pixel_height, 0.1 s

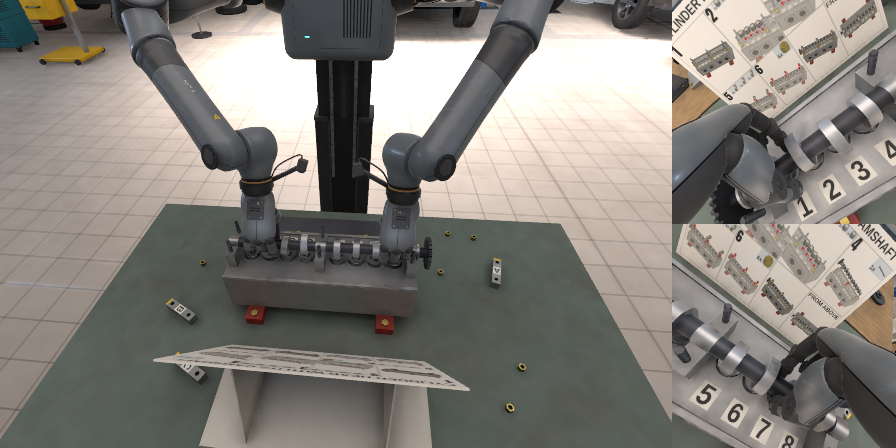R -146 546 508, 4 95 30, -9 30 -95, 8, tips 17 30 123, 25 64 125, 6 45 64, -14 43 57. L 103 548 484, 3 95 31, 9 -31 95, 20, tips 17 -21 124, 26 -72 125, 6 -44 74, -13 -40 66. Base. Camera 704, -1 69 72, 100 2 0

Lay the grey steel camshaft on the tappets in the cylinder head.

R273242159500500500502t500498500i500501500m500500500r500499500 L387250156500500500501t500500500i500500500m500500500r500500501 B500500500
